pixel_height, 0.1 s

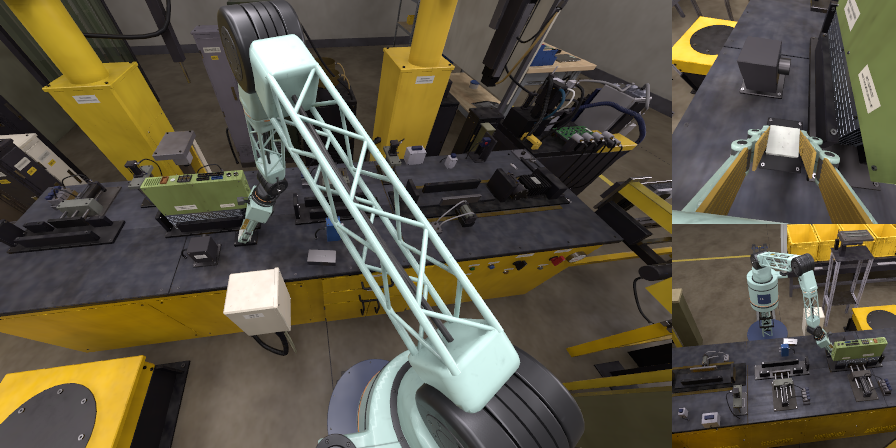R -410 849 628, -54 84 -7, -13 0 99, 55. Camera 898, 0 78 62, 100 0 0

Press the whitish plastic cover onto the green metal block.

R243232049500500500490
